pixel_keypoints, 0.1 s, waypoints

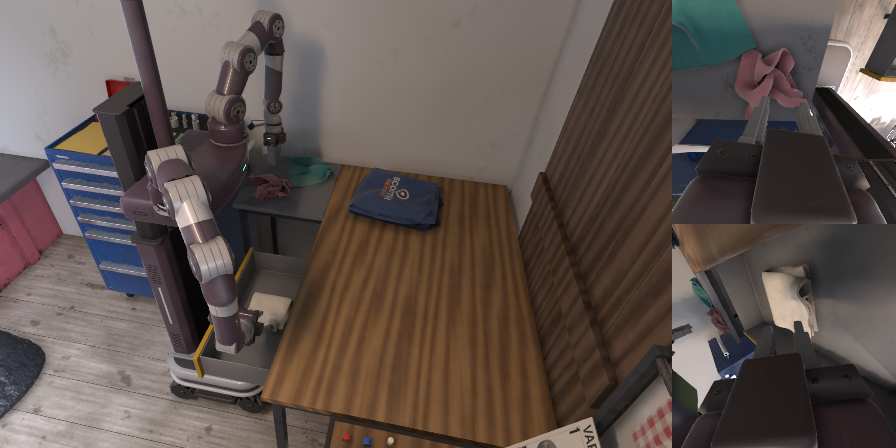R -246 296 1331, 13 -2 99, -14 99 4, 28. L -246 -260 1710, -5 82 56, -27 53 -80, 41. Base. Camera 1865, 3 -77 -64

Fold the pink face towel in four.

R410625488424597488424624489 L437360501435407500441397500 B500501500
